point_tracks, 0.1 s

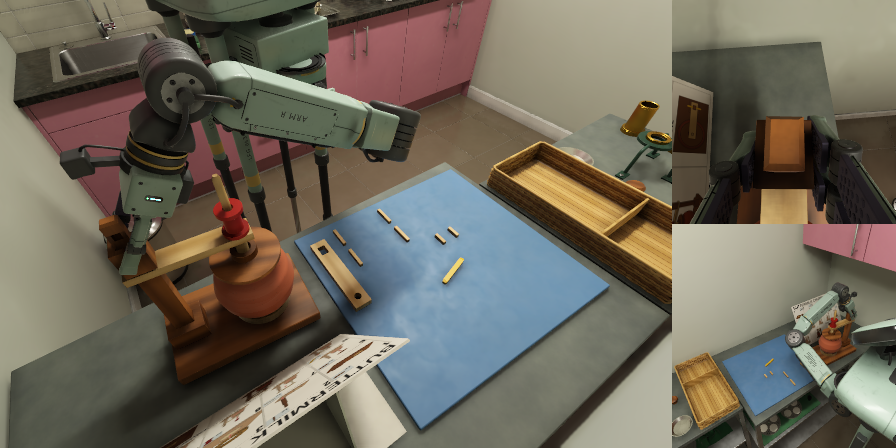R -284 38 464, -47 77 43, -46 -64 62, 35. Base. Camera 622, -4 -68 -73
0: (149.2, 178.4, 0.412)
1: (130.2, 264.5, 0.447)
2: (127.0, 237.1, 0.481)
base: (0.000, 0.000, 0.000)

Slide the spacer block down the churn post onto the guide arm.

0: (148.9, 178.3, 0.411)
1: (130.8, 270.3, 0.440)
2: (126.3, 232.2, 0.487)
